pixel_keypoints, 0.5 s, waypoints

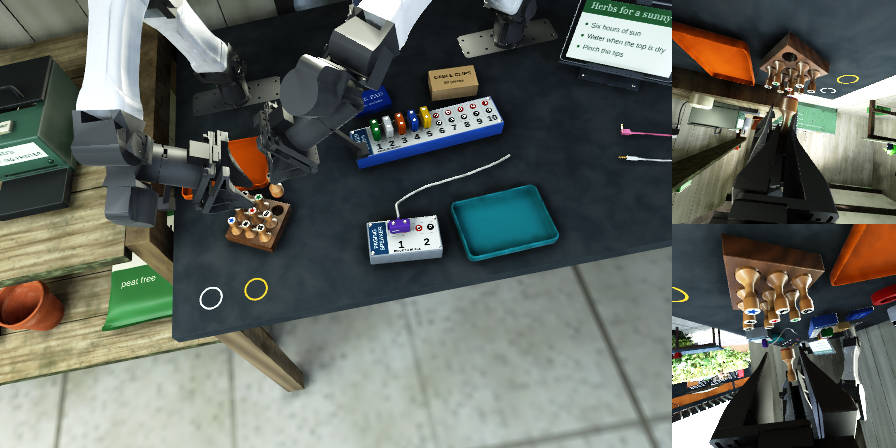R -150 -49 788, 88 12 45, -14 -86 50, 38. L -96 -77 759, -74 45 50, 18 85 -50, 13. Camera 743, -13 -48 -87

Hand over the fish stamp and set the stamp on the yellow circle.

R338441500413477499411434500 L497369496442437498440417495
